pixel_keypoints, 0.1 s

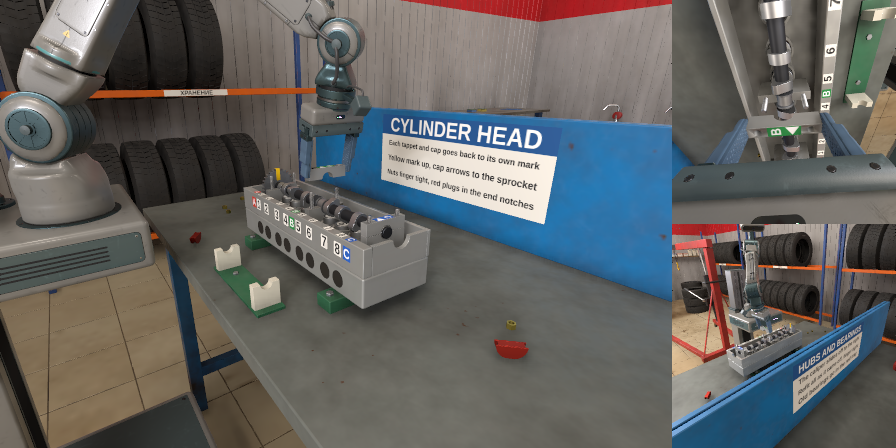R -18 -110 738, -12 85 52, -83 20 -52, 83. Base. Camera 1156, -1 -94 -34

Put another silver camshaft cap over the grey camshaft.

R496325506508412502468422510 B500500500
